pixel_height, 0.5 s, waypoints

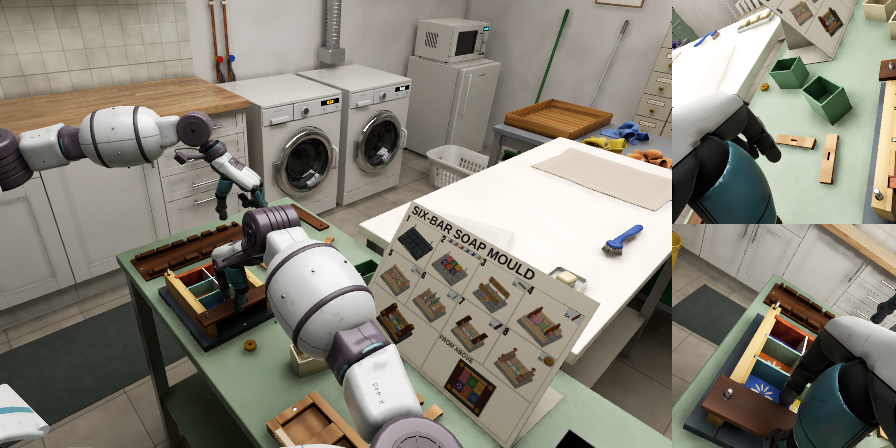R -194 638 738, -4 100 -2, -64 0 77, 15, tips 22 33 153, 23 83 155, 9 54 91. L -217 600 1017, -1 100 0, -99 -1 14, 60, tips 21 -3 153, 21 -112 154, 8 -54 93. Base. Camera 728, 2 52 86, 100 -4 0

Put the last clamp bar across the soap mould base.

R244282126502508497501t500500500i500500500m500501502 L260211116501476500473t500481500i500519500m500500500
